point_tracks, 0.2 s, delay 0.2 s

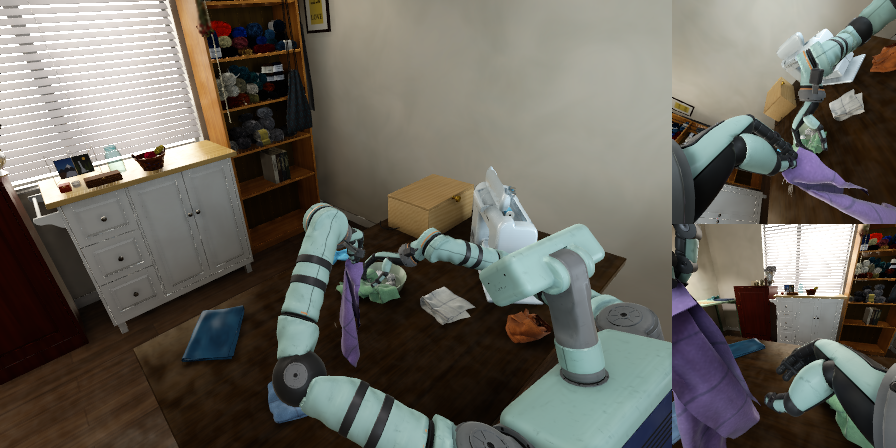R 92 156 1036, -56 83 1, -60 -42 69, 27, tips 12 19 104, 18 59 105, 4 59 105. L 46 87 914, 6 78 62, -46 57 -68, 0, tips 12 -36 104, 18 -42 105, 2 -39 106. Base. Camera 845, -8 -88 -47
0: (392.1, 243.3, 1.035)
1: (373.5, 283.1, 1.020)
2: (362.4, 274.4, 1.052)
3: (0.012, 0.019, 0.104)
4: (0.018, 0.059, 0.105)
5: (0.004, 0.059, 0.105)
10: (351.8, 219.7, 0.840)
11: (351.7, 260.7, 0.908)
12: (355.2, 255.5, 0.921)
13: (0.012, -0.036, 0.104)
14: (0.018, -0.042, 0.105)
15: (0.002, -0.039, 0.106)
base: (0.000, 0.000, 0.000)

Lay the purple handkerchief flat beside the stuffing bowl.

0: (391.3, 243.6, 1.035)
1: (372.1, 283.1, 1.018)
2: (361.2, 274.3, 1.051)
5: (0.004, 0.060, 0.105)
10: (352.0, 219.3, 0.840)
11: (351.7, 260.4, 0.907)
12: (355.2, 255.3, 0.921)
13: (0.013, -0.043, 0.102)
14: (0.017, -0.037, 0.103)
15: (0.003, -0.036, 0.104)
